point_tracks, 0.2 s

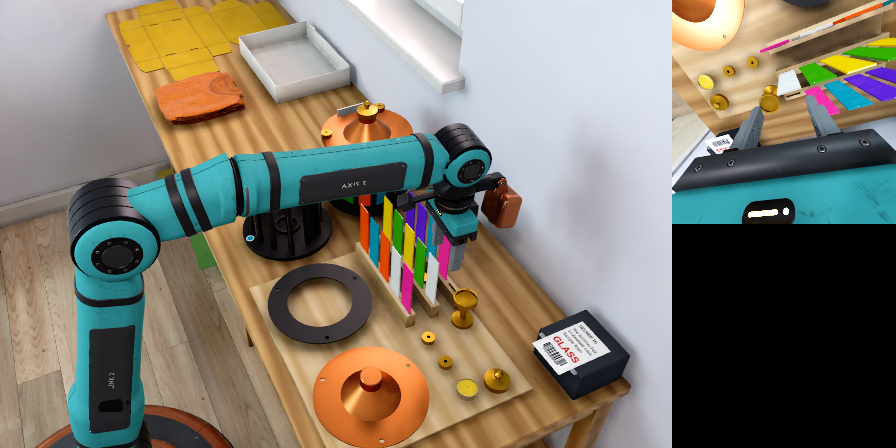R 205 52 1249, 2 73 68, -33 -64 69, 60. Camera 1072, -3 -73 -68
0: (451.7, 202.2, 1.167)
1: (455.0, 265.5, 1.221)
2: (435.8, 236.7, 1.276)

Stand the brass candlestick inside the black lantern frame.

0: (472.6, 234.6, 1.185)
1: (475.0, 295.7, 1.238)
2: (456.5, 265.8, 1.295)
